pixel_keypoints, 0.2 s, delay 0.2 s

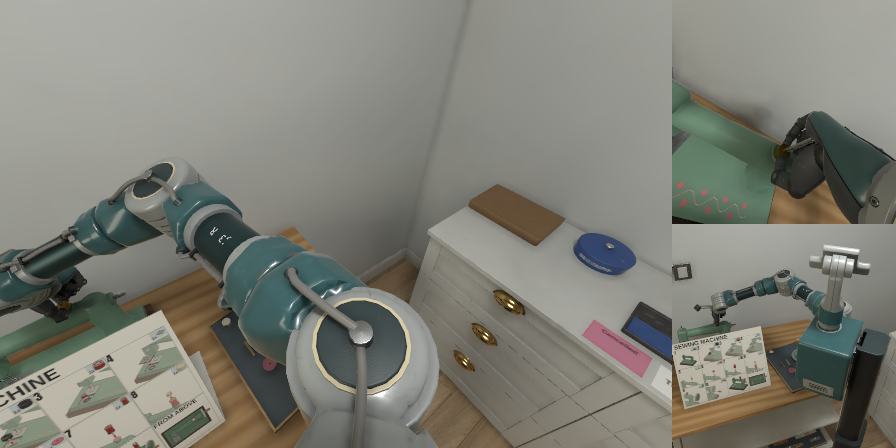R -584 181 616, 0 71 70, -53 -60 60, 8, tips 19 30 107, 18 62 109, 7 45 69, -10 42 62, -21 40 56. Base. Head -80 43. Camera 752, 0 -73 -68

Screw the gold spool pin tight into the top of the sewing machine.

R191575500232632497234614503t493498499i506503499m500500500r500500500l500500500 B500500500
